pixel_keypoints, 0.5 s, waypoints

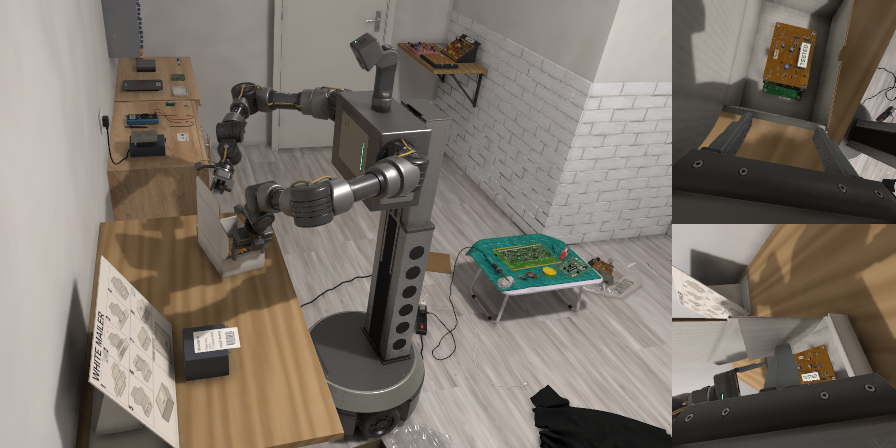R -413 -53 1883, -23 92 -31, -34 23 91, 0. L -278 91 1801, -27 59 76, 85 -22 48, 84. Base. Camera 1139, 8 -84 -53

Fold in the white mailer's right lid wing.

R381433488371481488370483488 L418514505429541505396554503 B500500500
